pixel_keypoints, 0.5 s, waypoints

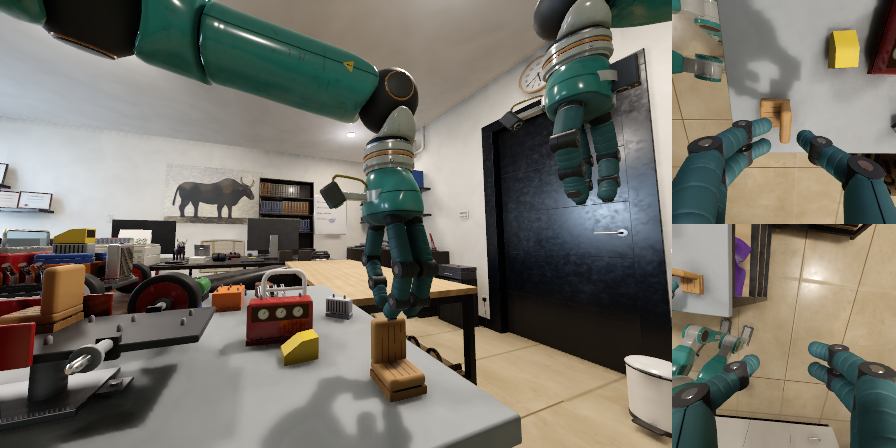R 297 -44 268, 0 100 -7, 87 3 49, 48, tips 0 -33 145, 12 32 147, -12 32 147. L 63 86 259, 0 100 -7, -29 6 95, 25, tips 0 21 145, 12 -20 147, -12 -20 147. Base. Camera 154, 0 -100 7

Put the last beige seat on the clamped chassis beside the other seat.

R738301500t500500500i500500500m500500500 L549490494540634502563657485t500500500i500500500m500500500 B500500500
